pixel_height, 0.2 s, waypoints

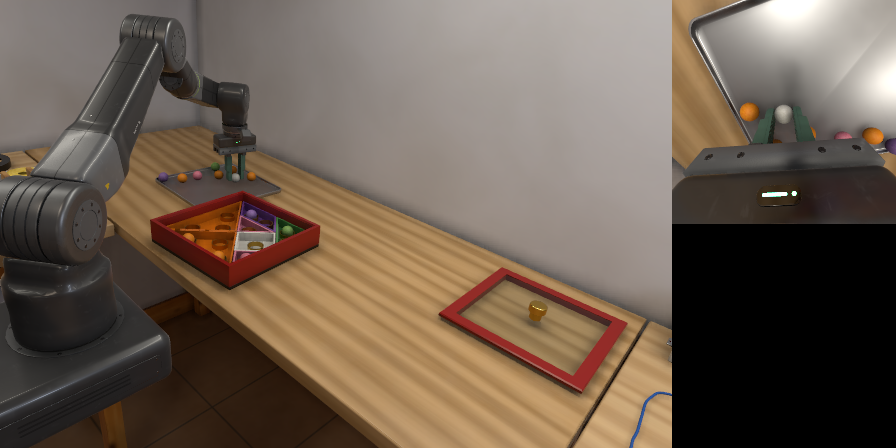R -248 513 1320, 0 100 0, -82 0 -57, 26. Base. Camera 538, 4 44 90, 100 -9 0

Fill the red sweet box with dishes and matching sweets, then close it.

R234169040499500500498 B500501500
